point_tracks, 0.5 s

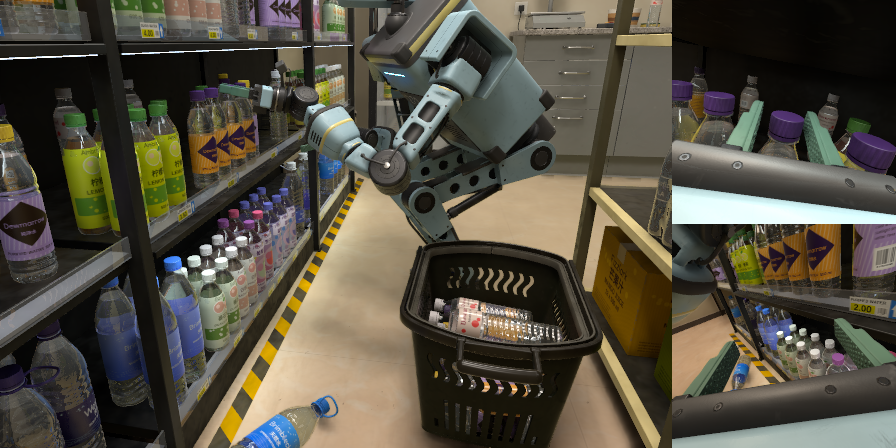R -56 -219 1434, -71 30 -64, -70 -25 67, 110. L -286 -350 1229, -97 -14 -20, -15 -33 93, 47. Base. Camera 843, -2 -93 -35
0: (344.4, 142.8, 1.510)
1: (331.5, 153.6, 1.390)
2: (302.4, 147.4, 1.477)
10: (270.4, 96.6, 1.253)
11: (225.0, 86.6, 1.260)
12: (223.2, 88.3, 1.197)
base: (0.000, 0.000, 0.000)

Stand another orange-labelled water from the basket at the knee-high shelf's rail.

0: (344.4, 142.7, 1.510)
1: (331.5, 153.6, 1.390)
2: (302.4, 147.3, 1.477)
10: (270.4, 95.0, 1.230)
11: (225.8, 86.5, 1.241)
12: (223.0, 87.6, 1.216)
